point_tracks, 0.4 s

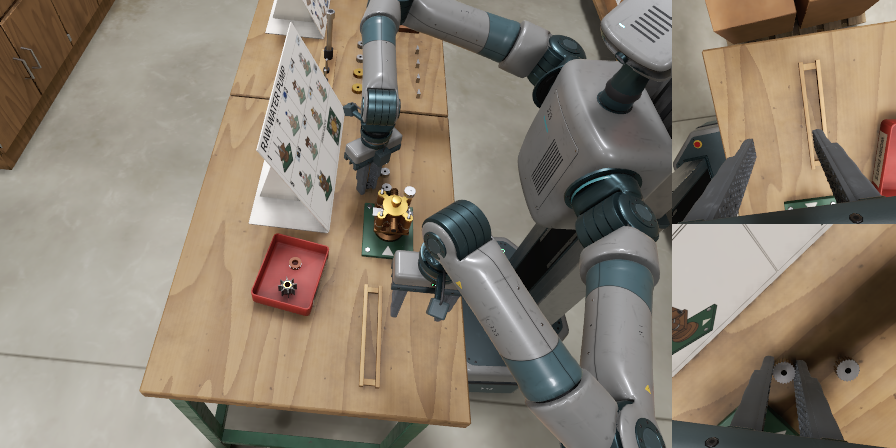R 77 -97 1187, -6 56 83, 83 -43 35, 24. L 143 154 837, -6 55 83, -100 -10 -1, 67. Base. Camera 944, 6 -55 -83
0: (371.3, 152.3, 1.087)
1: (358.4, 188.3, 1.179)
2: (372.6, 181.2, 1.194)
10: (430.9, 279.1, 0.737)
11: (391.3, 307.4, 0.837)
12: (439.8, 312.0, 0.837)
base: (0.000, 0.000, 0.000)

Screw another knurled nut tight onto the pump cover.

0: (372.9, 143.7, 1.063)
1: (364.2, 179.7, 1.158)
2: (369.6, 175.3, 1.167)
10: (430.8, 279.3, 0.737)
11: (391.2, 307.5, 0.837)
12: (439.7, 312.2, 0.837)
